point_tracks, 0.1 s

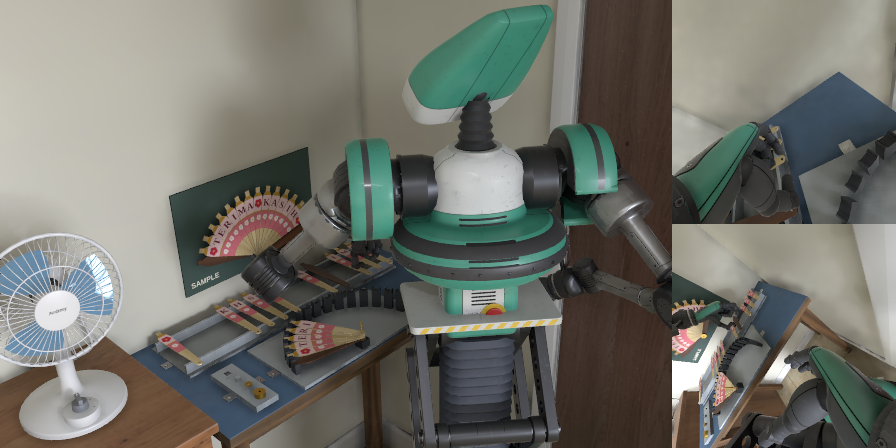R 363 179 1722, -94 35 -6, -2 12 99, 96, tips 15 -12 123, 21 106 124, 4 106 125, -13 107 122, -28 104 102. L 82 109 1982, 5 91 41, -65 34 -68, 18, tips 17 -24 107, 17 -70 108, 6 -44 74, -10 -40 66, -21 -39 60. Base. Camera 1015, -6 -91 -42
0: (540.0, 282.2, 1.730)
1: (498.3, 300.0, 1.665)
2: (486.6, 300.9, 1.780)
3: (0.015, -0.012, 0.123)
4: (0.021, 0.106, 0.124)
5: (0.004, 0.106, 0.125)
6: (-0.013, 0.107, 0.122)
7: (-0.028, 0.104, 0.102)
10: (364.1, 223.0, 1.933)
11: (361.2, 266.8, 1.970)
12: (370.1, 261.3, 1.995)
13: (0.017, -0.024, 0.107)
14: (0.017, -0.070, 0.108)
15: (0.006, -0.044, 0.074)
16: (-0.010, -0.040, 0.066)
17: (-0.021, -0.039, 0.060)
base: (0.000, 0.000, 0.000)

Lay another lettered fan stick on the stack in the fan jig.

0: (539.9, 282.1, 1.730)
1: (498.3, 300.0, 1.665)
2: (486.6, 300.9, 1.780)
10: (367.2, 215.1, 1.984)
11: (364.4, 257.9, 2.021)
12: (373.7, 252.8, 2.045)
13: (0.017, -0.023, 0.106)
14: (0.017, -0.071, 0.108)
